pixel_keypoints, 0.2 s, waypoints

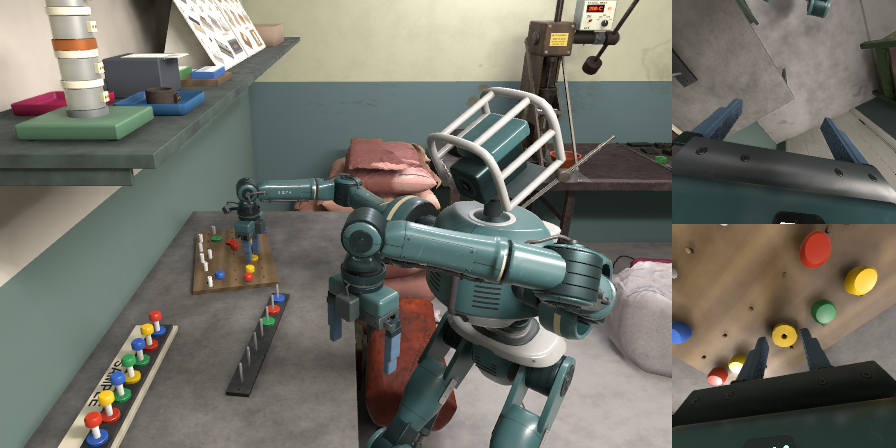R -260 91 1596, 1 91 41, 28 -39 87, 45. L 42 203 841, 0 92 40, 70 28 -66, 110. Base. Camera 752, 0 -92 -40

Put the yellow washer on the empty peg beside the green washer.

R413493502 L526588500 B500500500
